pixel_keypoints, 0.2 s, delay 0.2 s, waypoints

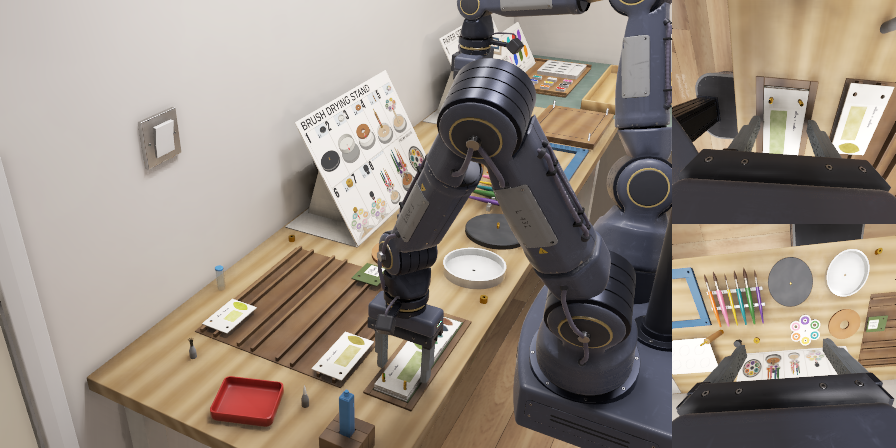R 290 -252 1515, 2 87 48, -51 43 -75, 110. L 111 233 1152, 2 87 48, -86 -23 45, 67. Camera 790, -2 -87 -48

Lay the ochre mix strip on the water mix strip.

R637242500643312500621339500 L563608498538686498585711498
